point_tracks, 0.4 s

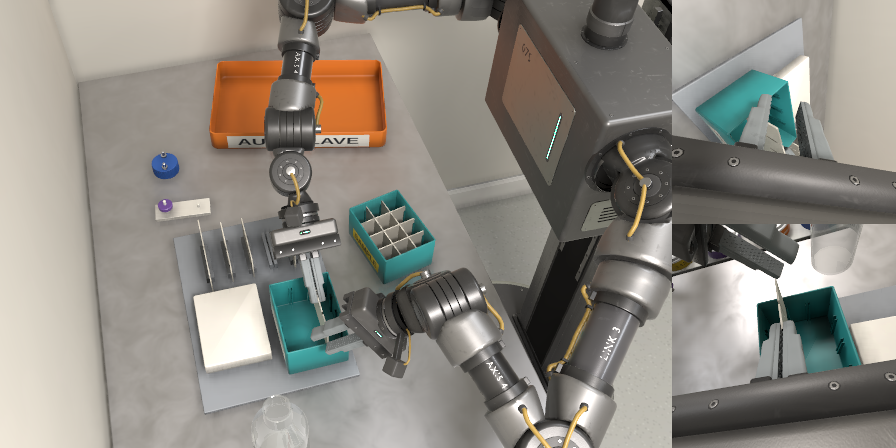R -32 120 1257, 21 98 -5, -96 20 -17, 1. L -16 184 1192, -78 35 52, -61 -64 -47, 28. Camera 1174, 0 -62 -78
0: (300.7, 224.4, 1.262)
1: (322.0, 293.0, 1.258)
2: (309.7, 295.8, 1.255)
10: (386.7, 317.6, 1.129)
11: (316.0, 330.4, 1.181)
12: (334.3, 347.5, 1.203)

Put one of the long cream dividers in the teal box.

0: (301.0, 228.4, 1.271)
1: (321.9, 296.5, 1.267)
2: (310.1, 299.2, 1.264)
10: (386.6, 317.5, 1.129)
11: (316.0, 330.3, 1.181)
12: (334.4, 347.4, 1.203)
